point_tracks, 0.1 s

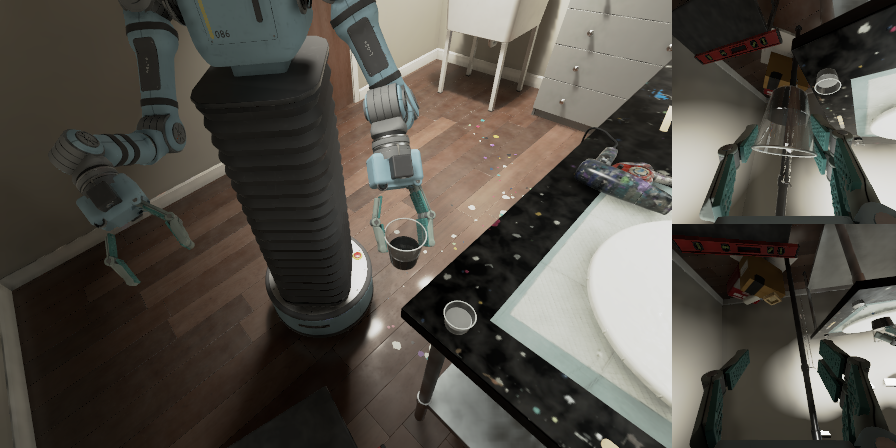R -287 56 541, 64 76 -10, 76 -60 25, 85. L 115 27 569, 13 99 -2, 98 -13 13, 64. Camera 637, -11 -67 -74
0: (114.3, 201.6, 0.554)
1: (127.3, 278.7, 0.528)
2: (185.3, 237.7, 0.555)
10: (393.1, 168.8, 0.571)
11: (426.3, 235.4, 0.575)
12: (378.8, 242.2, 0.564)

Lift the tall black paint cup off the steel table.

0: (125.8, 205.8, 0.565)
1: (139.9, 277.8, 0.524)
2: (196.5, 234.8, 0.559)
10: (372.7, 168.8, 0.551)
11: (398.8, 241.5, 0.551)
12: (349.0, 242.4, 0.548)
